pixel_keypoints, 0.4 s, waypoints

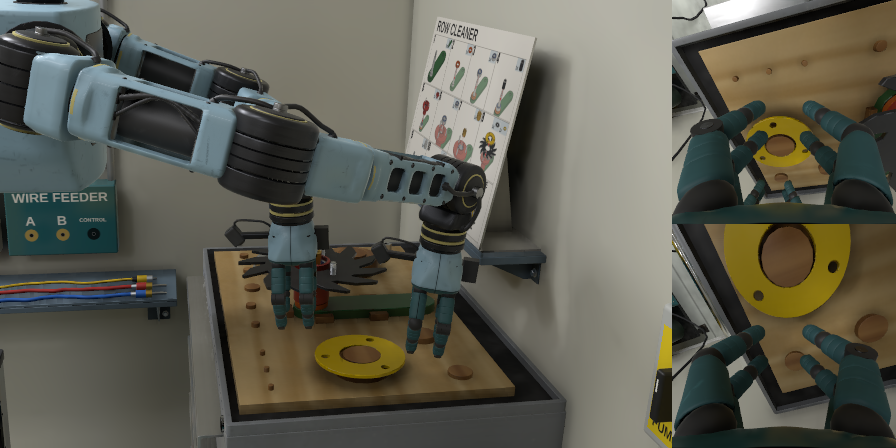R 124 156 1145, -12 94 31, 13 -29 95, 36, tips 18 -26 131, 19 26 131, -19 26 131, -19 -26 131. L -55 121 1158, 3 95 30, 3 -30 95, 36, tips 19 26 131, 19 -26 131, -19 -26 131, -19 26 131. Base. Camera 563, 4 -95 -30

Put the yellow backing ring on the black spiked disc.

R602546501588678503588655499i500500500m500500500r500501500 L454529507463638507456664504t500500500i500500500m500501500r500499500
